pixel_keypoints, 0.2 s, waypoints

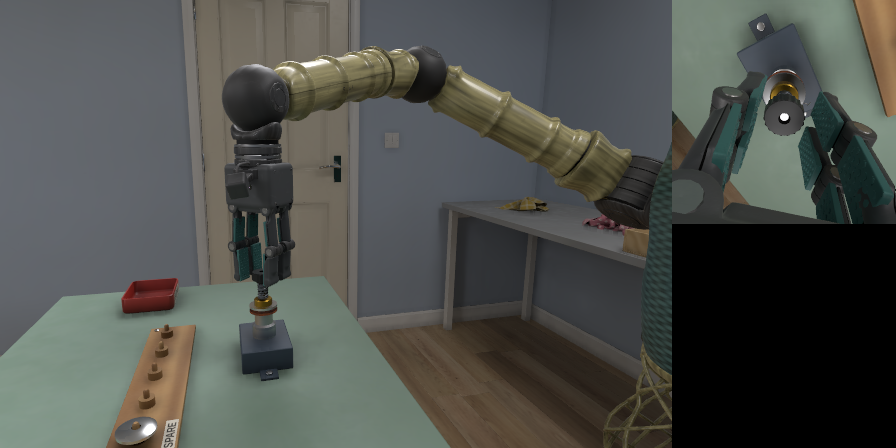R -105 61 613, 0 98 20, -88 -9 46, 38. Camera 313, 0 -98 -19

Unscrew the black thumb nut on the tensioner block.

R424436499436569482418555514
